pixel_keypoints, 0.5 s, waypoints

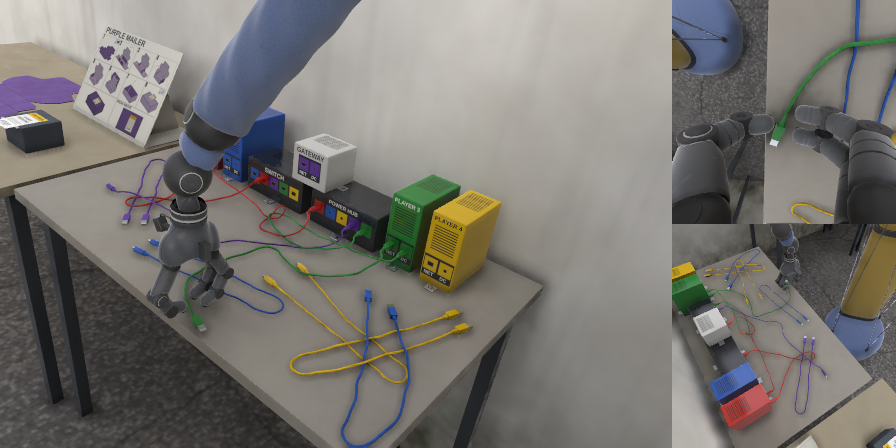R -265 148 993, -11 87 49, 63 -32 71, 23, tips 0 -23 159, 15 22 160, -15 22 160. Base. Camera 673, 11 -86 -50

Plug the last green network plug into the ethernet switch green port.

R354550509344640507365623511t500500500i500500500m500500500
